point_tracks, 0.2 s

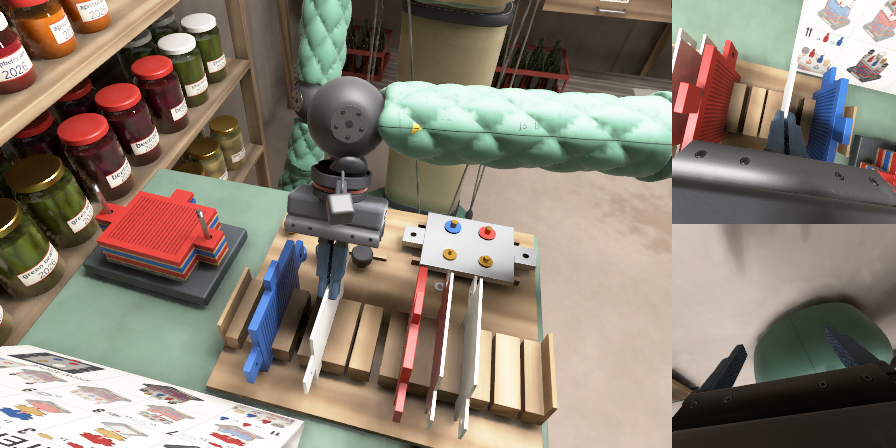R -100 126 1564, 45 43 78, -10 -85 52, 110. L -8 79 558, -10 93 35, -97 -18 19, 3. Base. Camera 1441, -1 -67 -74
0: (288.2, 245.4, 1.470)
1: (307.8, 275.5, 1.529)
2: (305.3, 242.7, 1.598)
10: (338.2, 194.8, 0.515)
11: (319.5, 284.3, 0.560)
12: (337.0, 287.9, 0.555)
base: (0.000, 0.000, 0.000)

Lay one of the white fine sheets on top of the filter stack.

10: (339.5, 157.4, 0.476)
11: (319.1, 257.7, 0.518)
12: (335.6, 261.5, 0.513)
